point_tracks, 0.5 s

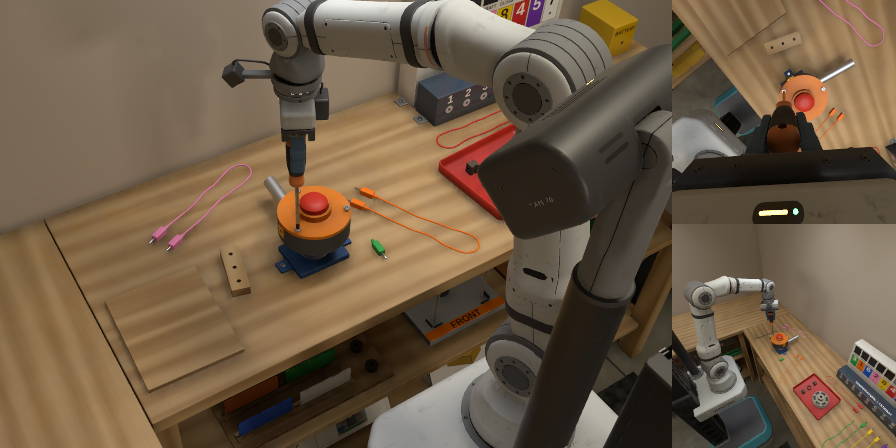R -58 -102 1229, -3 70 71, -7 -71 70, 31. Base. Camera 1920, 2 -71 -71
0: (295.5, 89.0, 1.144)
1: (296.9, 166.1, 1.211)
2: (295.5, 143.6, 1.247)
base: (0.000, 0.000, 0.000)

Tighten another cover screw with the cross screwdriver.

0: (296.2, 85.7, 1.141)
1: (302.3, 160.2, 1.214)
2: (290.5, 143.5, 1.240)
